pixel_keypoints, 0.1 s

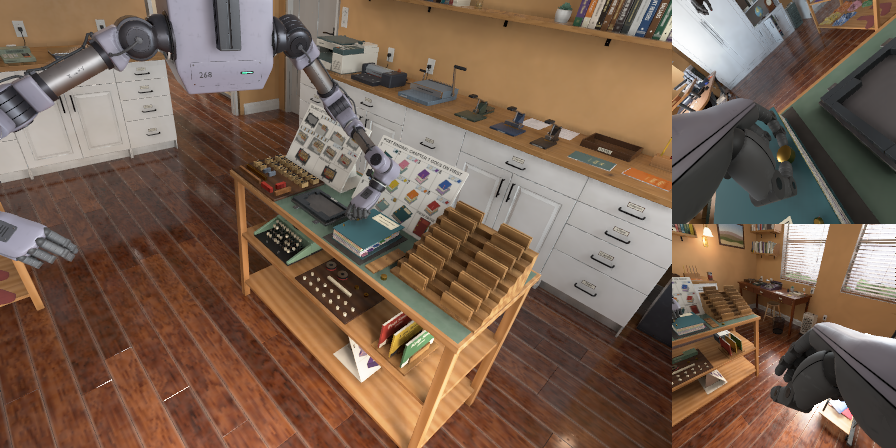R -573 56 825, 25 49 84, 91 17 -38, 14, tips 15 32 125, 22 62 125, 5 61 126, -11 40 66, -27 37 60. L 81 -16 1479, -8 83 55, 79 -29 54, 10, tips 15 -29 108, 22 -62 110, 5 -45 63, -12 -42 56, -28 -39 51. Base. Camera 867, 8 -82 -56

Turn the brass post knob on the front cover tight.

R177497500226537499234541502t500500500i500500500r500500500l500500500 L524451500522491499518493502t499498500i500500499m500500500r500500500l500500500 B500500500
